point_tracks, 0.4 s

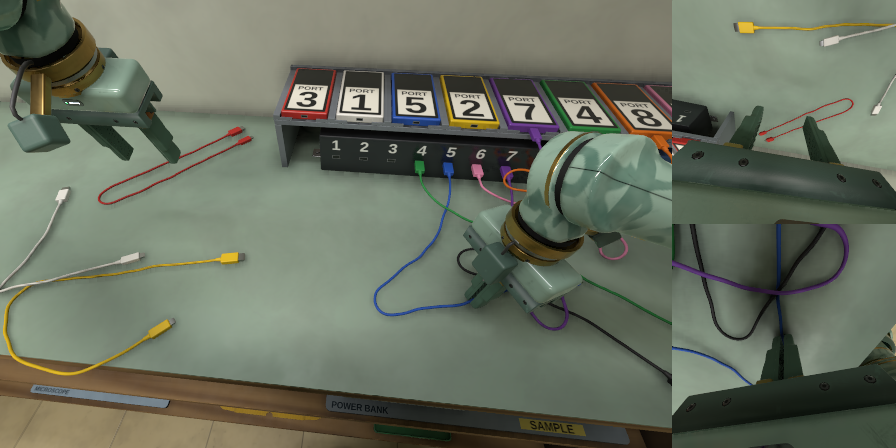R 193 97 424, -11 65 75, 38 73 -57, 3. L -244 -95 404, 3 40 92, -100 -7 6, 55. Base. Head 6 52. Camera 1229, 0 -62 -78
0: (528.2, 241.3, 0.334)
1: (471.8, 287.6, 0.431)
2: (482.5, 302.0, 0.418)
10: (71.5, 71.3, 0.294)
11: (118.2, 147.9, 0.406)
12: (173.7, 151.4, 0.401)
base: (0.000, 0.000, 0.000)
head: (0.098, 0.900)

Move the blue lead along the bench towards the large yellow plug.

0: (540.5, 217.7, 0.296)
1: (476.6, 275.0, 0.392)
2: (487.0, 288.6, 0.381)
10: (71.0, 71.1, 0.293)
11: (117.8, 147.9, 0.405)
12: (173.5, 151.3, 0.401)
base: (0.000, 0.000, -0.001)
head: (0.101, 0.901)
